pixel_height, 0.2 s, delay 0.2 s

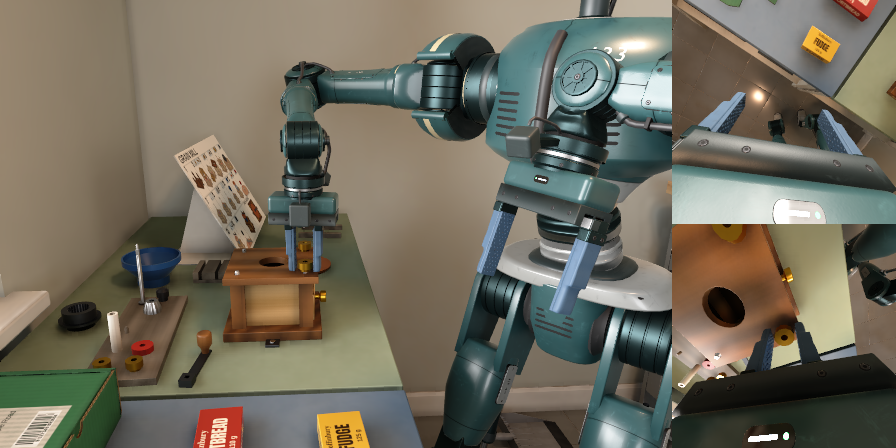R -53 312 837, 0 100 0, 99 0 -11, 31. L 197 212 513, -29 95 -12, -39 0 92, 102. Base. Camera 444, 0 28 96, 100 0 0

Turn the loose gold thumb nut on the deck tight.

R304262132500510500486
